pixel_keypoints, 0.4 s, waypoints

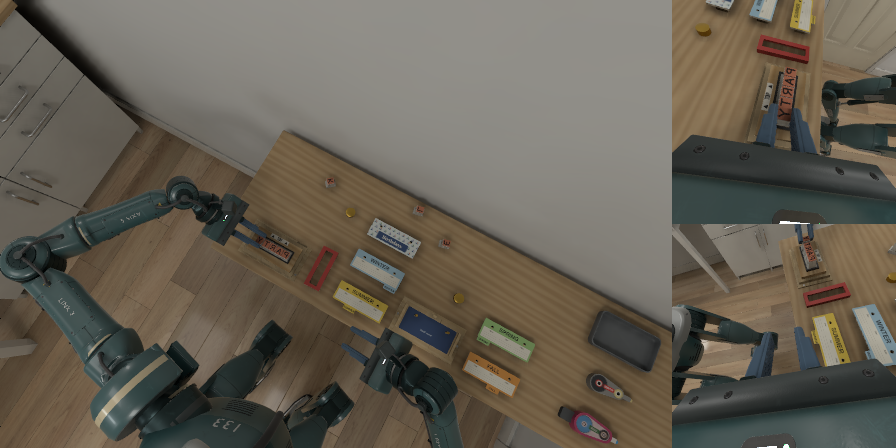R 35 246 854, -67 -23 71, 48 -86 18, 29. L -190 36 974, 67 50 56, -48 86 -19, 18. Base. Camera 1014, 0 -21 -98

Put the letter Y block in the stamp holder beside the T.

R559711500 L382484506418529507425514505 B500500500
